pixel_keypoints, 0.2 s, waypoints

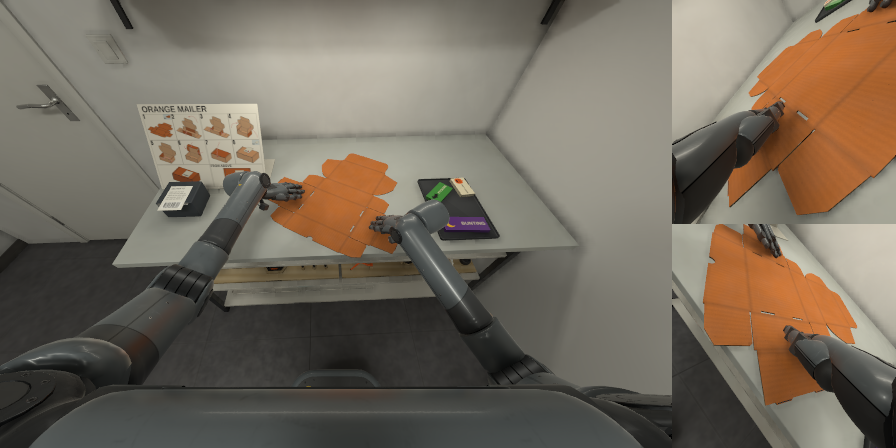R 177 65 732, 6 73 68, -35 -63 69, 29, tips 58 103 74, 33 141 99, 6 155 99, -22 144 97. L -202 -62 862, 3 58 81, -63 64 -44, 30, tips 58 -103 74, 33 -142 97, 6 -156 98, -22 -144 97. Base. Head 0 52. Camera 1444, 0 -62 -79

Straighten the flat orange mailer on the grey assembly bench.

R557487504556535507550523498i500502497m500498503r500500500 L439443504443481504451473499t501500500i500499497m500504505r500501501 B500500500 E500500
